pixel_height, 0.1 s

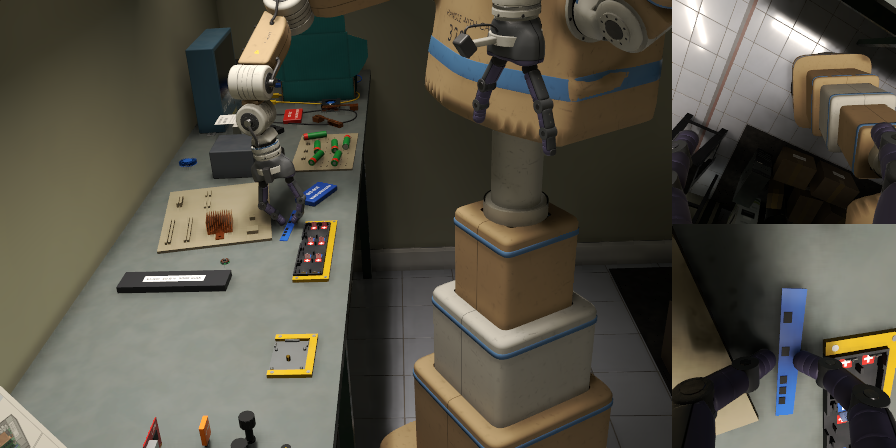R -159 710 1414, 17 98 -4, 97 -17 -20, 12, tips 0 -14 146, 0 15 147. L 209 355 930, 0 100 0, -44 0 90, 126, tips 0 75 146, 0 -74 147. Base. Camera 730, -4 46 89, 100 8 0

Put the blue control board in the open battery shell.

R286216022500500501499t500499500i500500500 L511127375500500500500 B500500500
